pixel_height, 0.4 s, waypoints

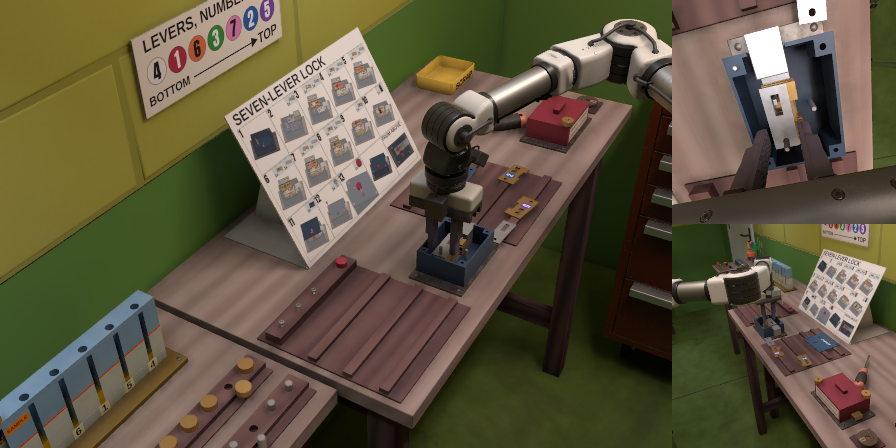R 151 840 1085, 1 100 -1, 84 -1 -54, 30. Base. Camera 882, -2 59 81, 100 4 0

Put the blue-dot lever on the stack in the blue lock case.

R457207082500502500500
